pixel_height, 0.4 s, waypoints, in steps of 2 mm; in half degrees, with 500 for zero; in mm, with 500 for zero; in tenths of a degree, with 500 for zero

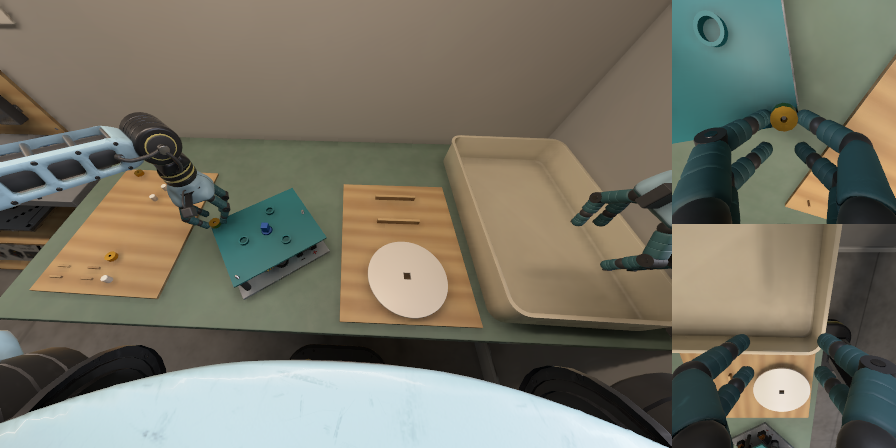R 432 313 173, 1 100 0, -3 0 -100, 63, tips 19 -40 131, 19 40 131, -19 40 131, -19 -40 131. L -305 455 323, 1 100 0, -93 0 -36, 22, tips 19 19 131, 19 -19 132, -19 -19 131, -19 19 131. Base. Camera 1351, 0 84 55, 100 0 0

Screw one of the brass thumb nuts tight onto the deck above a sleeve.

R606240519500500500501t500499500i500500500m500501501r500500500 L211215448500474500483t500491497i500514495m500512497r500488496 B500500500
